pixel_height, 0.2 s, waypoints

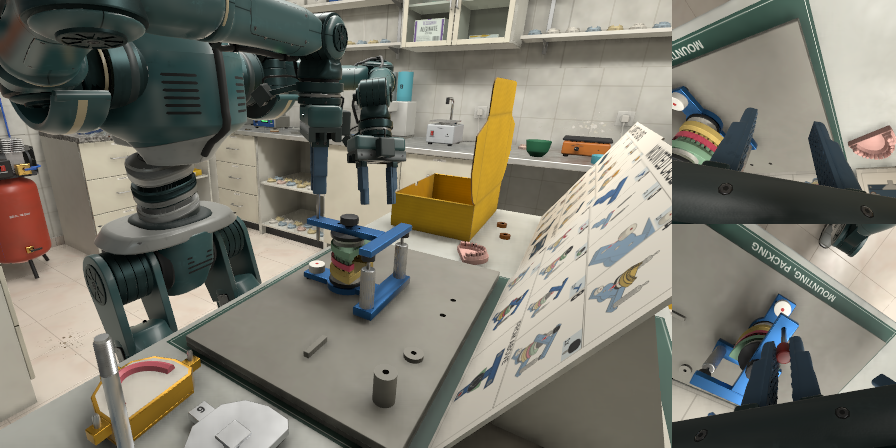R -25 139 579, -1 100 0, -20 0 98, 12. L 89 201 727, 6 94 -33, 92 8 39, 50. Base. Camera 317, 1 33 94, 100 -2 0

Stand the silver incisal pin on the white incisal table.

R317199152499501500488 L377198116499501500500 B499500500
